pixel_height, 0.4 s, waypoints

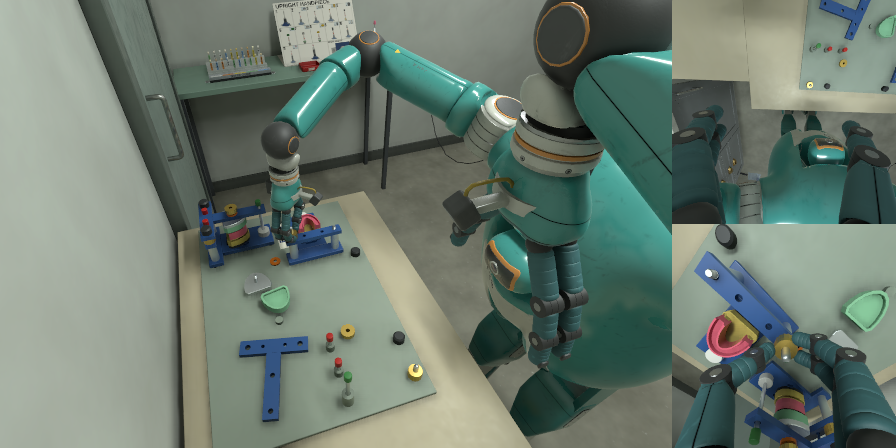R -117 600 660, 0 100 0, -38 0 -93, 18, tips 0 -18 145, 12 17 146, -12 18 146. L 155 301 248, 0 100 0, -30 0 95, 126, tips 0 75 145, 12 -74 147, -12 -74 147. Base. Camera 707, -2 66 75, 100 2 0

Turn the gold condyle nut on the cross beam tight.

R291231106500611500486t500512496i500491497m500491497 L499282406500500500500 B500500500
